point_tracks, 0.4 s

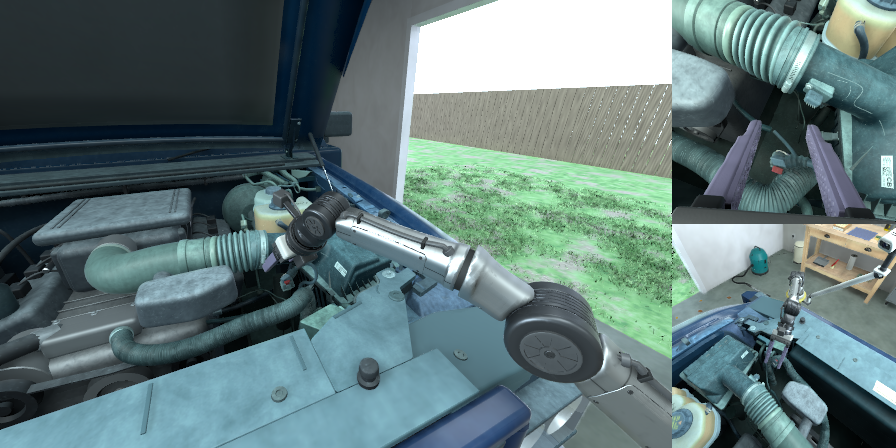R -122 81 600, -46 39 80, 76 -29 58, 48. Camera 1442, 0 -92 -40
0: (297.9, 241.6, 0.505)
1: (264.4, 266.5, 0.581)
2: (292.0, 254.9, 0.620)

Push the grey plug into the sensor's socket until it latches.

0: (298.6, 251.9, 0.520)
1: (263.7, 274.9, 0.592)
2: (291.1, 264.9, 0.633)
